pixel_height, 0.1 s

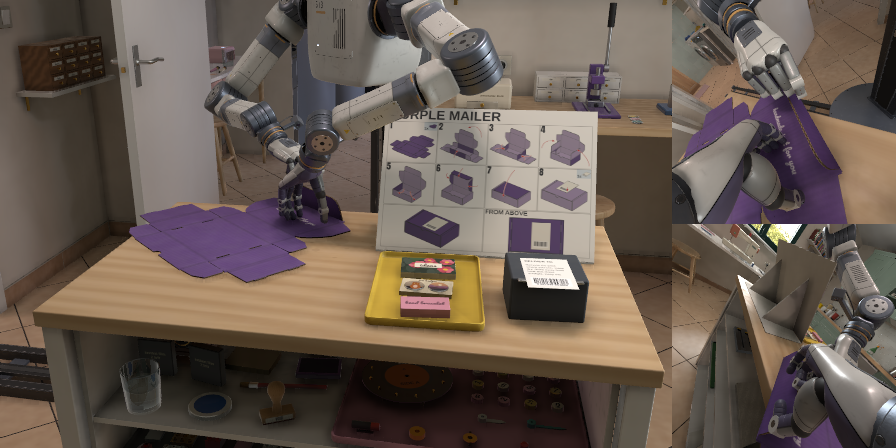R -70 499 1595, 23 95 -23, 65 -32 -69, 25, tips 16 19 106, 16 75 107, 6 44 75, -10 40 66, -21 39 60. L -63 516 1470, 14 99 -3, 68 -12 -73, 73, tips 15 -3 124, 21 -91 125, 2 -92 126, -12 -92 122, -28 -93 108. Base. Camera 541, 0 34 94, 100 1 0

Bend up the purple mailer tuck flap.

R314187045495499496499t496502499i500500500m500500500r500500500l500500500 L311217017500501497505t500500500i500500500m504492501r500501500l500500500 B500500500
